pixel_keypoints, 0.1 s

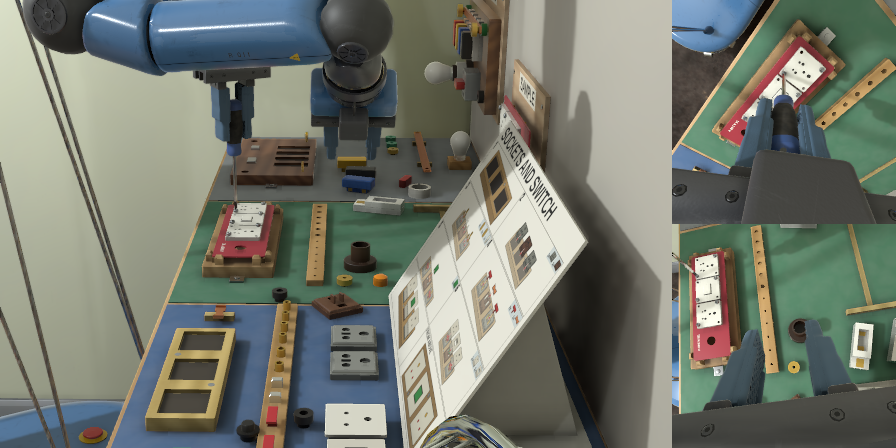R 19 -95 1247, -1 48 88, 100 1 0, 37. L -142 -131 1432, -1 94 34, 88 -16 45, 22. Base. Camera 510, 1 -94 -34

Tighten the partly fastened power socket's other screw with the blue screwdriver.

R517293500 L395233501404362496390363506 B500500500
